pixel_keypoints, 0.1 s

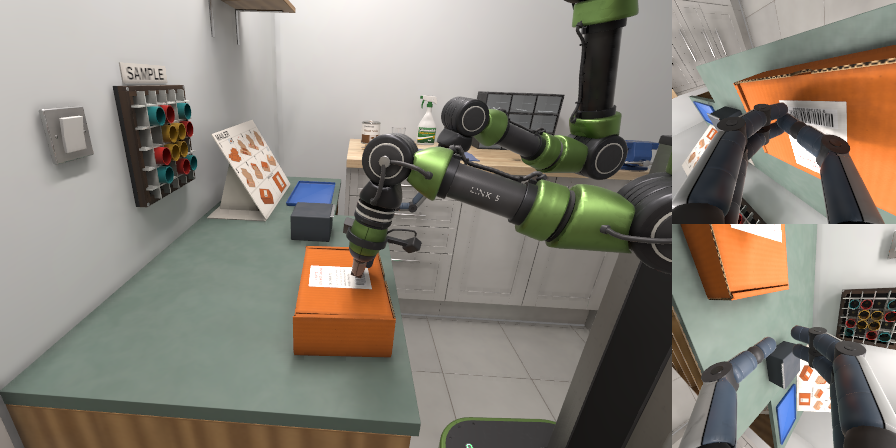R 113 -55 789, -85 50 19, -53 -78 -33, 17, tips 0 -18 146, 12 16 146, -12 16 147. L 51 74 674, -2 50 86, -36 80 -48, 0, tips 0 1 143, 12 -5 146, -12 -5 146. Base. Camera 1240, 3 -93 -38

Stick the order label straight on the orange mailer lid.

R597420500554474502544450499t500500500i500500500m500500500 L532514511522567507527549511t500495498i500505498m500504498 B500500500
